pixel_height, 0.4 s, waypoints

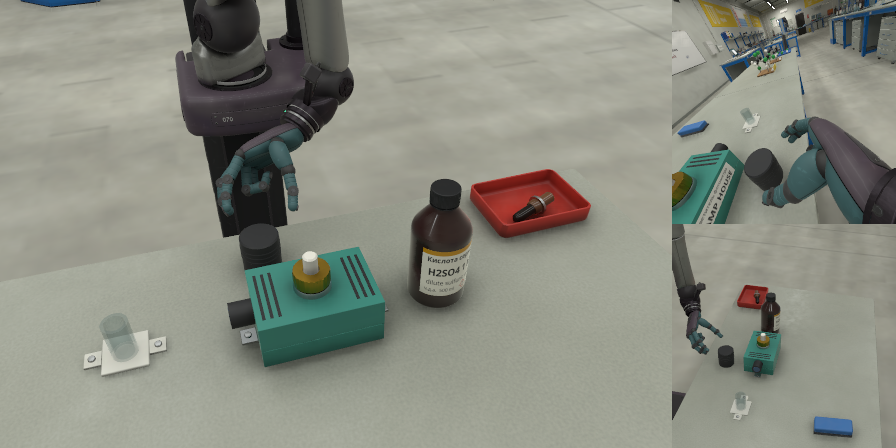R -130 509 684, 2 59 -81, -100 0 -2, 83, tips 15 -2 125, 24 96 125, 6 96 125, -10 40 66, -21 39 60. Camera 587, -2 63 78, 100 3 0

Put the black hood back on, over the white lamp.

R259232052500500500484t500507500i500490500m500491500r500500500l500500500
